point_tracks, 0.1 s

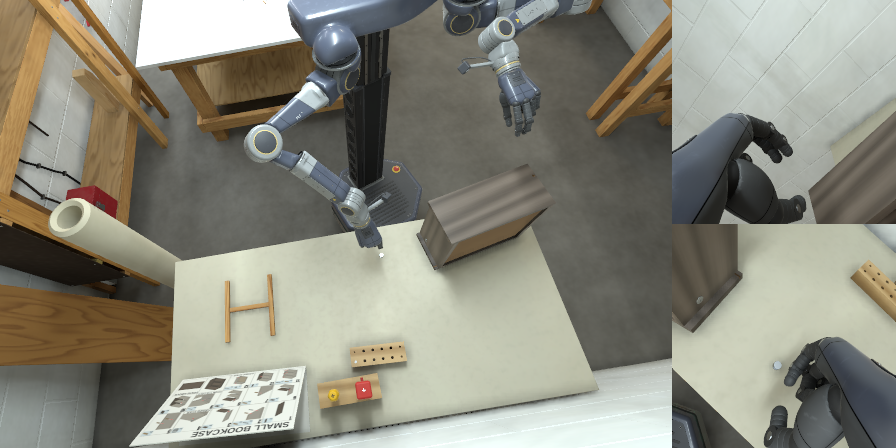R 132 34 1225, 12 1 99, 41 91 -6, 13, tips 18 27 107, 18 67 108, 6 43 74, -10 40 66, -22 39 59. L 480 -262 936, 32 74 59, -12 -59 80, 44, tips 15 -17 124, 24 -76 125, 7 -77 125, -10 -40 66, -22 -39 60. Base. Camera 2031, -8 -40 -91
0: (372.1, 233.6, 1.106)
1: (370.6, 228.5, 1.226)
2: (374.5, 237.0, 1.224)
3: (0.018, 0.027, 0.107)
4: (0.018, 0.067, 0.108)
5: (0.006, 0.043, 0.074)
6: (-0.010, 0.040, 0.066)
7: (-0.022, 0.039, 0.059)
10: (513.0, 81.4, 0.866)
11: (507.8, 121.1, 0.962)
12: (520.4, 129.7, 0.910)
13: (0.015, -0.017, 0.124)
14: (0.024, -0.076, 0.125)
15: (0.007, -0.077, 0.125)
16: (-0.010, -0.040, 0.066)
17: (-0.022, -0.039, 0.060)
base: (0.000, 0.000, 0.000)

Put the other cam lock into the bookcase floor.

0: (374.7, 234.7, 1.116)
1: (368.3, 232.1, 1.237)
2: (371.9, 240.7, 1.234)
5: (0.006, 0.043, 0.073)
6: (-0.010, 0.040, 0.065)
7: (-0.021, 0.039, 0.059)
10: (513.0, 81.5, 0.866)
11: (507.8, 121.1, 0.962)
12: (520.4, 129.7, 0.911)
13: (0.015, -0.018, 0.124)
17: (-0.021, -0.039, 0.060)
